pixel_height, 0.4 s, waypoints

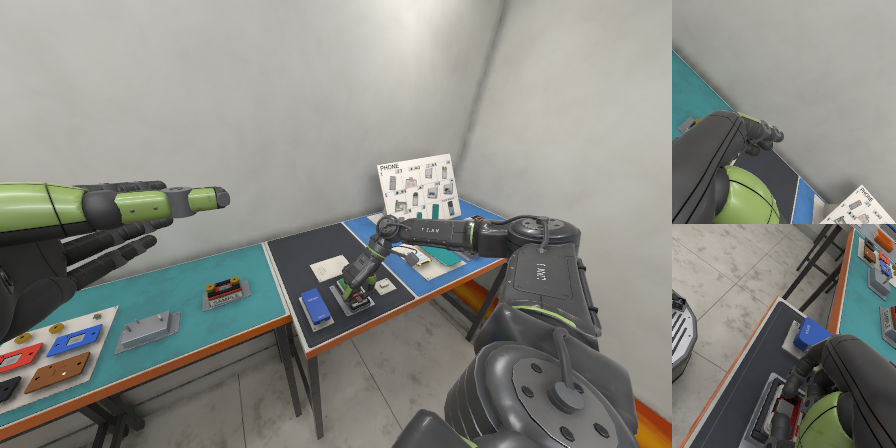R 63 515 424, 1 100 -8, -89 -3 -46, 7, tips 18 31 106, 18 62 108, 6 44 64, -10 42 57, -22 41 52. L -134 79 172, 58 14 80, 81 -22 -55, 96, tips 15 12 123, 21 -106 124, 4 -106 125, -13 -107 122, -28 -104 102. Camera 539, 0 52 85, 100 0 0

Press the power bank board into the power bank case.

R359296033500500500501t500500500i500501500m500499507r500499504l501498505 L176195460500500500500
